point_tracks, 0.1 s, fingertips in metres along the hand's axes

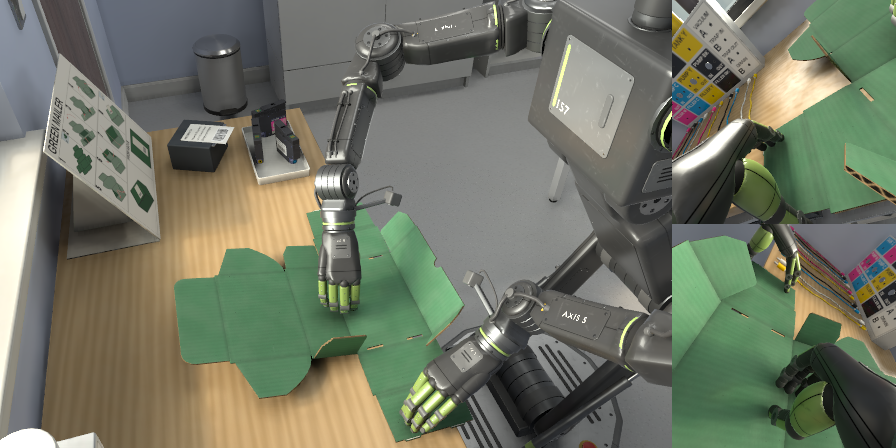R 24 139 1083, 1 75 67, 5 67 -75, 22, tips 15 29 124, 21 66 125, 5 66 125, -12 66 122, -28 68 109. L 164 288 928, -11 79 60, 89 -19 42, 96, tips 15 11 123, 22 -104 125, 4 -107 125, -12 -107 121, -28 -105 102. Base. Camera 1641, -1 -75 -66
0: (348.0, 251.4, 1.003)
1: (347.1, 288.1, 1.098)
2: (348.5, 304.8, 1.067)
3 thumb: (0.015, 0.029, 0.124)
4 index: (0.021, 0.066, 0.125)
5 middle: (0.005, 0.066, 0.125)
6 ring: (-0.012, 0.066, 0.122)
7 little: (-0.028, 0.068, 0.109)
10: (453.6, 352.0, 0.855)
11: (464.1, 388.7, 0.952)
12: (406.2, 411.8, 0.903)
13 thumb: (0.015, 0.011, 0.123)
14 index: (0.022, -0.104, 0.125)
15 middle: (0.004, -0.107, 0.125)
16 ring: (-0.012, -0.107, 0.121)
17 little: (-0.028, -0.105, 0.102)
base: (0.000, 0.000, 0.000)

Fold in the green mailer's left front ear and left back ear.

0: (348.0, 254.2, 1.008)
1: (347.0, 289.0, 1.106)
2: (348.5, 307.9, 1.072)
3 thumb: (0.015, 0.028, 0.125)
4 index: (0.021, 0.073, 0.127)
6 ring: (-0.013, 0.067, 0.122)
7 little: (-0.028, 0.069, 0.109)
10: (453.1, 352.5, 0.856)
11: (464.6, 388.6, 0.953)
12: (406.4, 411.8, 0.906)
13 thumb: (0.015, 0.012, 0.123)
14 index: (0.022, -0.106, 0.124)
16 ring: (-0.013, -0.107, 0.122)
